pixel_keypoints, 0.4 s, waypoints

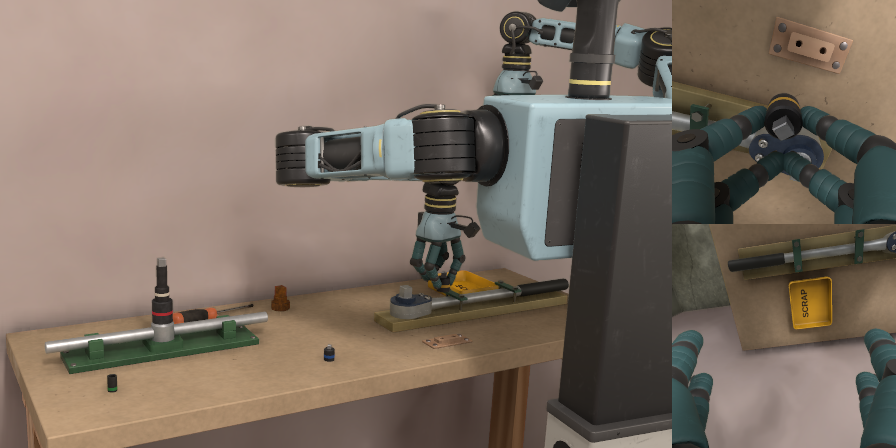R 378 -197 1795, -3 97 22, -93 5 -36, 112, tips 19 -66 131, 19 66 131, -19 66 131, -19 -66 131. L 194 105 1613, -2 97 24, -74 14 -66, 19, tips 19 17 130, 19 -18 130, -19 -5 127, -19 6 126. Base. Camera 568, 3 -97 -23

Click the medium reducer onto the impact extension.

R677279500698362500646363500r500500500 L517464463512560465518555462t500483493i500526488m500513493r500487493 B500500500
